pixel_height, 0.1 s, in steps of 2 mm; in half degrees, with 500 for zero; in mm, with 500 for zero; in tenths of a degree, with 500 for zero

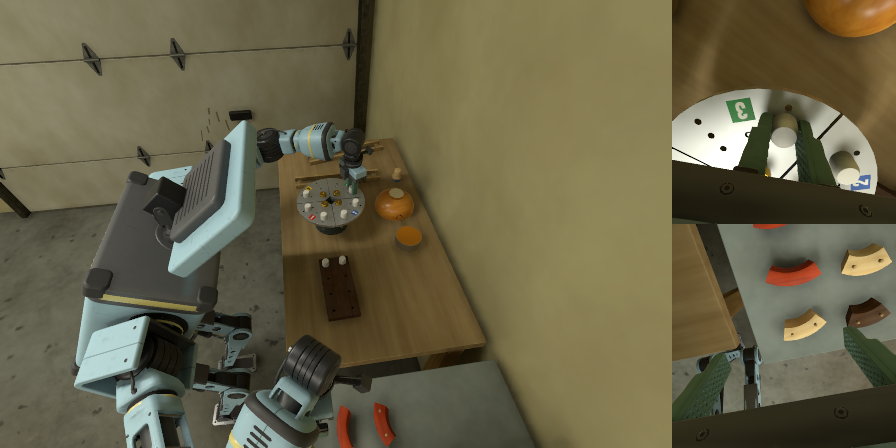R -36 744 184, 1 100 0, 15 0 -99, 110. L 58 832 930, 0 100 0, 51 0 -86, 23. Base. Camera 1769, 0 74 67, 100 0 0

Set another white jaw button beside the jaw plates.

R319398513 L351188469500500500515 B500500500
